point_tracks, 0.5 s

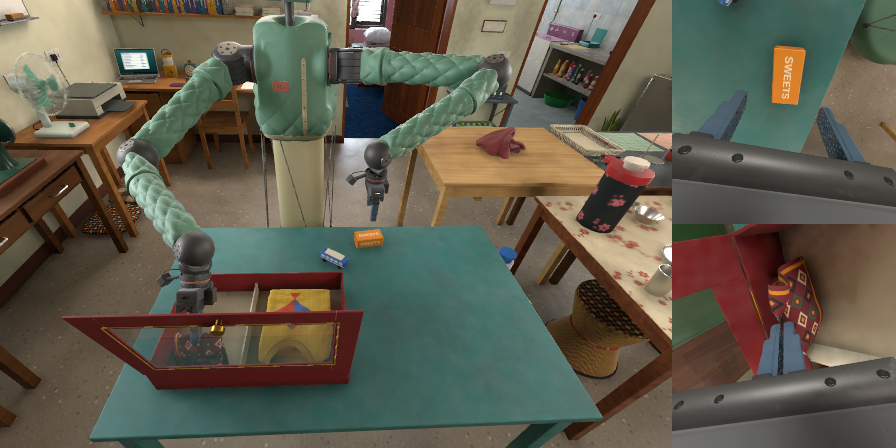R -334 268 758, 0 100 3, -5 -3 100, 2. L 124 -49 1102, -3 78 63, -5 -63 78, 80. Base. Camera 813, 3 -78 -63
0: (194.7, 285.0, 0.754)
1: (193.7, 336.6, 0.746)
2: (197.4, 333.0, 0.769)
10: (374.3, 179.1, 1.027)
11: (368.6, 200.6, 1.141)
12: (372.6, 217.7, 1.063)
base: (0.000, 0.000, 0.000)

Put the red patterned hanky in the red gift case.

0: (199.6, 285.3, 0.787)
1: (198.8, 334.8, 0.779)
2: (201.9, 331.8, 0.799)
10: (374.2, 178.9, 1.027)
11: (368.5, 200.5, 1.141)
12: (372.5, 217.6, 1.063)
